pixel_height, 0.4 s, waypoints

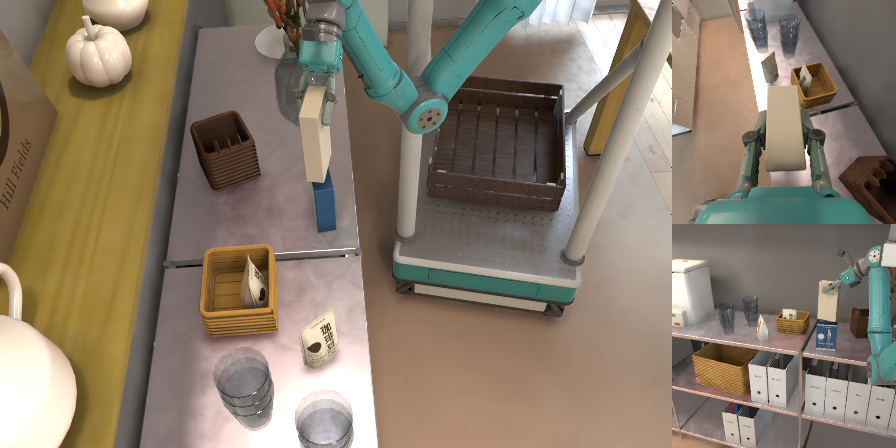R -73 772 886, -15 59 -80, -98 0 18, 34. Camera 1058, -3 77 63, 100 4 0

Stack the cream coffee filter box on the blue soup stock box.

R313119276500501501499
